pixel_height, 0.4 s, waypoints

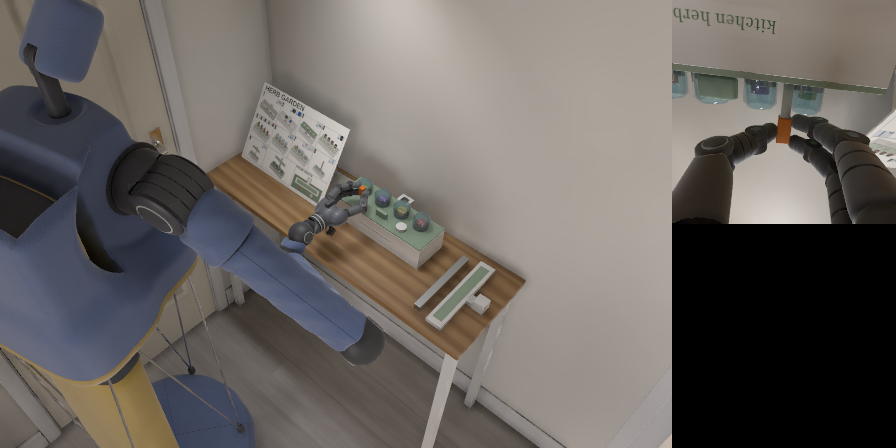R 81 1288 1384, 69 1 72, -72 5 69, 13, tips 0 -19 176, 15 18 178, -15 16 178. Base. Camera 1441, 0 72 69, 100 0 0

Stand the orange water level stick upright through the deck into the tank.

R358199119500500500487t500508497i500494498m500493497 B500500500
